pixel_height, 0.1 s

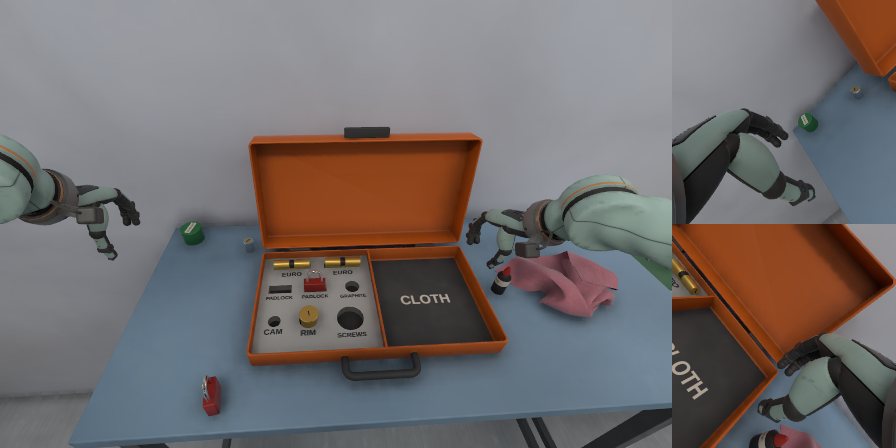R 264 393 398, -10 99 7, -27 -10 96, 42, tips 12 12 104, 18 67 106, 3 67 105. L -330 331 364, 0 100 6, 6 6 -100, 60, tips 13 -3 105, 18 -76 106, 3 -76 106. Base. Camera 492, 1 64 77, 100 -1 0

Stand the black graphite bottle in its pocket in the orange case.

R507252100498495493500t500499500i500501500m500499500 L121234160500500500499t500500500i500500500m500500500 B500500500
